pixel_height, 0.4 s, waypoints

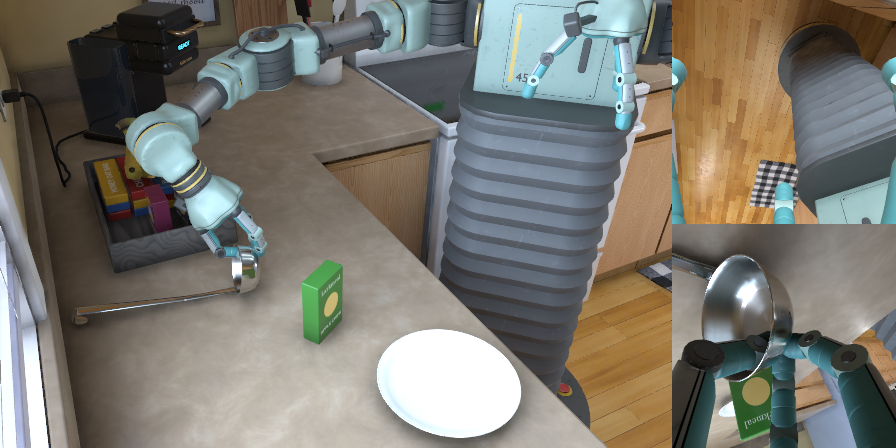R -132 592 838, 55 84 4, 76 -51 41, 0, tips 0 -10 145, 5 2 145, -5 3 145. L 357 316 822, 0 100 0, -94 0 33, 142, tips 0 82 147, 71 -41 147, -71 -41 147. Camera 669, 0 54 84, 100 0 0

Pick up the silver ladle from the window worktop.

R261201153500500500535t500526483i469483469m531482469 L589095353500500500500
